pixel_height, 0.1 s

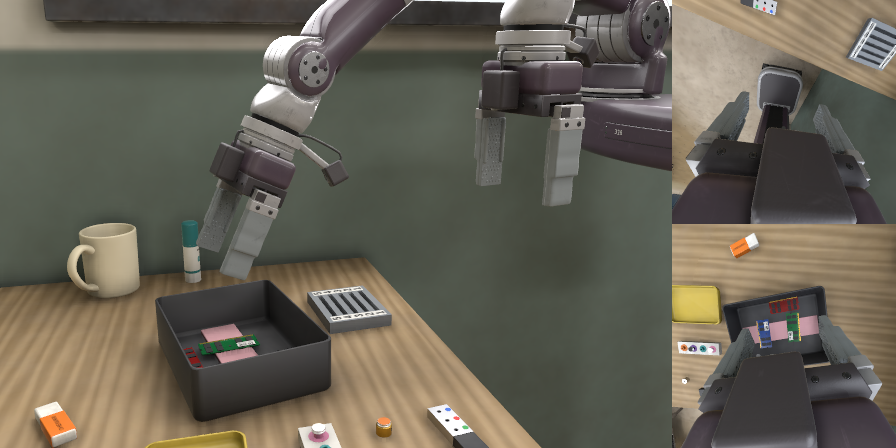R -128 217 656, -39 90 -18, -44 0 90, 94. L 193 131 626, 0 100 0, -42 0 91, 94. Camera 350, 0 27 96, 100 0 0

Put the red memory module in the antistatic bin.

done
